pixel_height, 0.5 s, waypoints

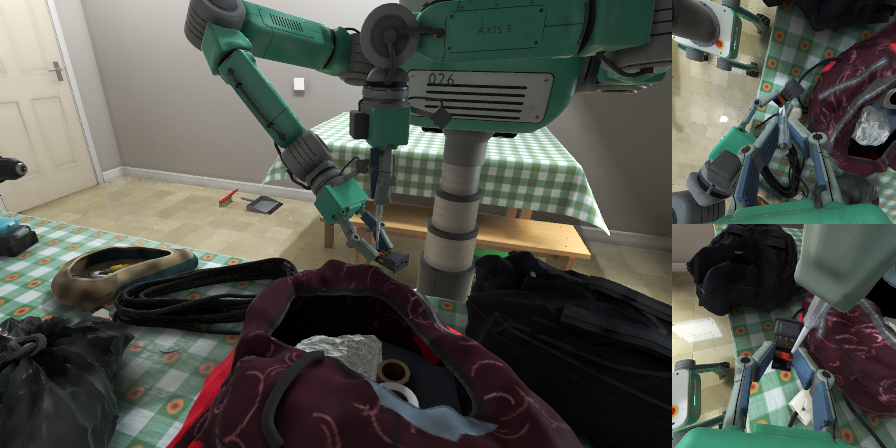R 73 306 539, 57 57 -59, -72 1 -69, 24. L 69 205 532, 1 100 0, 19 0 -98, 11. Base. Camera 421, 0 43 90, 100 -1 0

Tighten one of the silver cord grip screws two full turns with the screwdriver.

R377248115500500500476 L379190222500461501489 B500499500
